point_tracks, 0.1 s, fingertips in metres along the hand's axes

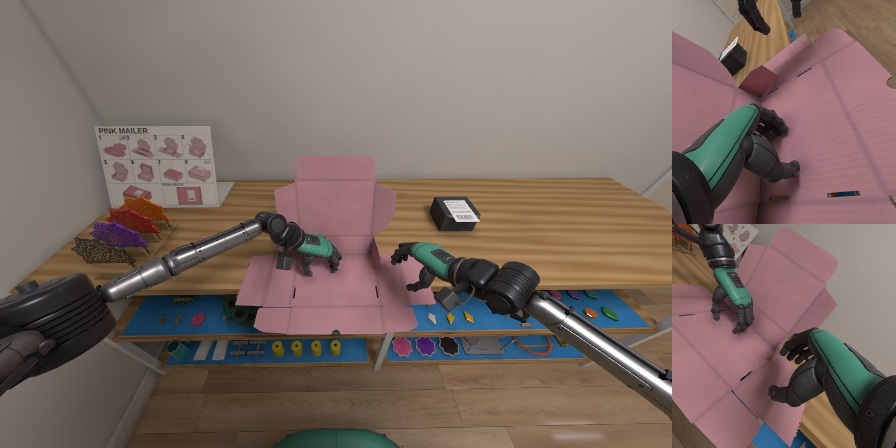R 162 118 536, -28 54 79, -35 -83 44, 52, tips 15 14 124, 21 80 125, 4 80 126, -12 81 122, -27 83 109. L -43 133 644, 0 74 68, -97 17 -18, 51, tips 15 -14 124, 21 -79 126, 4 -81 125, -12 -81 122, -28 -83 109. Base. Head 0 37. Camera 547, 0 -74 -67
0: (434.3, 249.7, 0.441)
1: (410.2, 286.4, 0.520)
2: (395.7, 258.7, 0.552)
3 thumb: (0.015, 0.014, 0.124)
4 index: (0.021, 0.080, 0.125)
5 middle: (0.004, 0.080, 0.126)
6 ring: (-0.012, 0.081, 0.122)
7 little: (-0.027, 0.083, 0.109)
10: (317.9, 241.0, 0.563)
11: (308.0, 272.0, 0.638)
12: (332.2, 266.9, 0.650)
13 thumb: (0.015, -0.014, 0.124)
14 index: (0.021, -0.079, 0.126)
15 middle: (0.004, -0.081, 0.125)
16 ring: (-0.012, -0.081, 0.122)
17 little: (-0.028, -0.083, 0.109)
base: (0.000, 0.000, 0.000)
head: (0.001, 0.649)

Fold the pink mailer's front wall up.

0: (436.5, 265.7, 0.413)
1: (408.8, 295.0, 0.504)
2: (392.8, 265.7, 0.525)
3 thumb: (0.015, 0.013, 0.124)
4 index: (0.021, 0.081, 0.125)
5 middle: (0.004, 0.081, 0.126)
10: (318.0, 244.1, 0.569)
11: (307.1, 274.7, 0.643)
12: (332.2, 269.5, 0.657)
13 thumb: (0.019, -0.013, 0.124)
14 index: (0.021, -0.084, 0.126)
17 little: (-0.028, -0.082, 0.109)
head: (0.002, 0.649)
